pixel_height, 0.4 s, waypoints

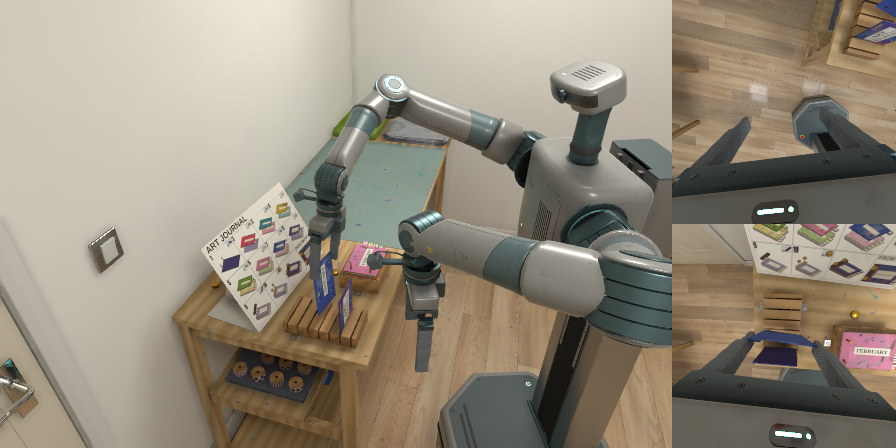R -67 804 1030, -12 99 -6, 43 11 90, 107. L 132 724 676, 0 100 0, -1 0 100, 128. Base. Camera 1013, -2 55 84, 100 4 0

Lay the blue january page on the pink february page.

R328243220459531480488 L415337289500500500500 B500500500
